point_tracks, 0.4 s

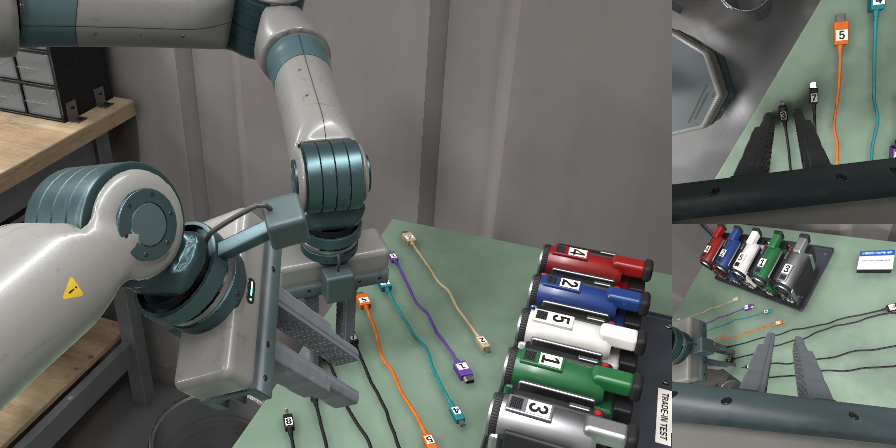R 3 125 606, 53 48 70, -2 83 -56, 26. L -11 160 901, -2 81 59, 95 -16 25, 28. Camera 610, -1 -86 -51
0: (250.1, 316.6, 0.522)
1: (338.8, 347.6, 0.619)
2: (338.1, 399.6, 0.593)
10: (327.5, 277.6, 0.831)
11: (344.3, 347.8, 0.907)
12: (307.3, 355.6, 0.895)

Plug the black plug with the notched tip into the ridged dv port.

0: (250.2, 317.2, 0.522)
1: (338.8, 347.9, 0.618)
2: (338.1, 400.0, 0.593)
10: (325.6, 273.4, 0.837)
11: (345.2, 349.4, 0.905)
12: (308.1, 357.3, 0.893)
